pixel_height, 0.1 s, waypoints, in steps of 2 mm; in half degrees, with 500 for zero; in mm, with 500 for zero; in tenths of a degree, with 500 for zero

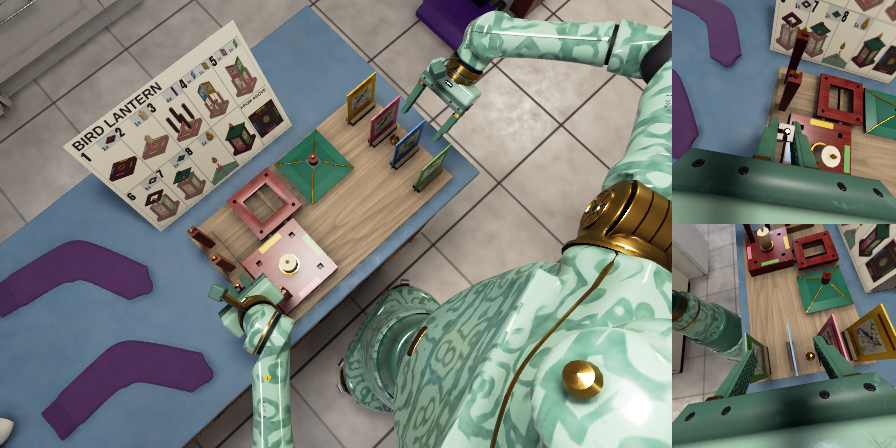R 182 881 421, -45 79 -42, -68 0 73, 80. L -196 918 81, -42 78 46, 73 0 68, 17. Base. Camera 1938, 0 98 22, 100 0 0

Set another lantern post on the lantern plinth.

R421121528500501500500 L235280524498501500483 B500500500
